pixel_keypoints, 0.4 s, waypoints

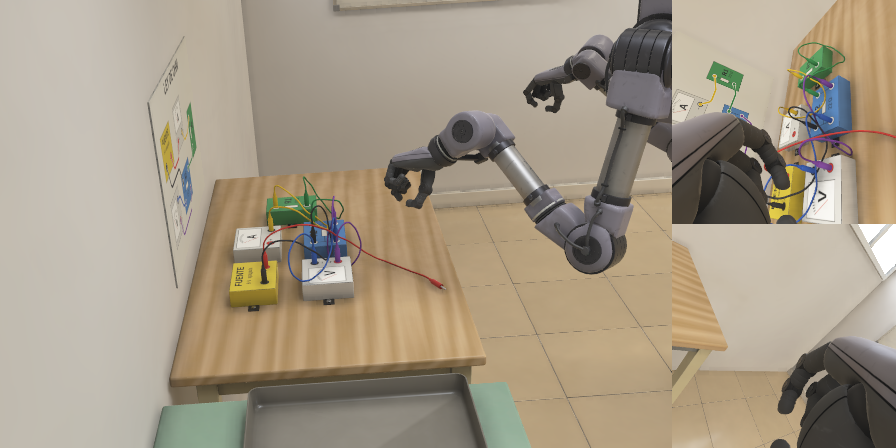R 544 -304 2247, -6 81 59, -69 -46 55, 10, tips 16 28 109, 22 64 110, 5 43 74, -11 40 66, -27 37 60. L 134 -40 1743, -34 91 22, 64 40 -66, 10, tips 15 -29 108, 22 -64 110, 5 -43 74, -11 -40 66, -27 -38 59. Base. Camera 918, -6 -90 -42

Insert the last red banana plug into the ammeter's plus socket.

R712266500709332499697323501t500500500i500500500m500500499r500500500l500500500 L585388500570475499558464501t500501500i500500499m500501500r500500500l500500500 B467477408
